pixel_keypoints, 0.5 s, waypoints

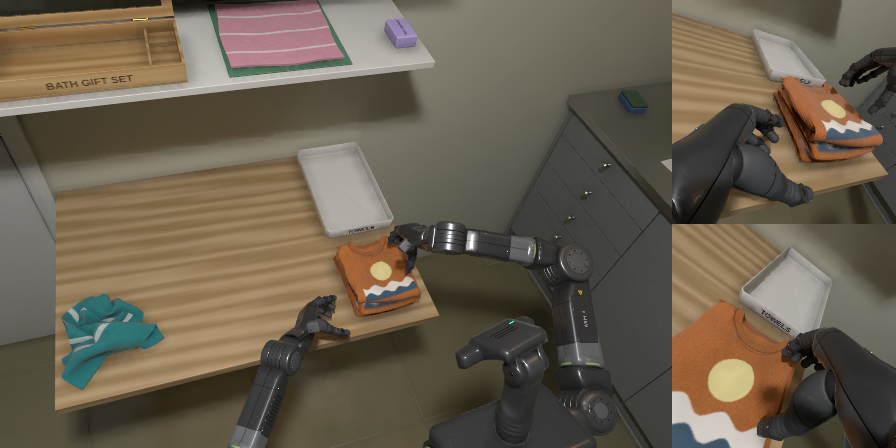R 172 83 1426, -20 65 74, -35 -75 56, 83, tips 15 -2 124, 21 96 126, 4 96 126, -13 96 122, -27 93 108. L 6 237 1333, 76 18 63, 30 75 -58, 77, tips 21 -5 127, 21 -106 124, 4 -89 126, -13 -76 122, -24 -59 106. Base. Camera 1244, 9 -63 -77

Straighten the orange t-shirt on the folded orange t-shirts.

R576502500571566501556525498t500500500i500500500m500499500r500500500l500503499 L463635500508670496494610504t494515497i500502501m500485500r500472500l497457497 B500500500
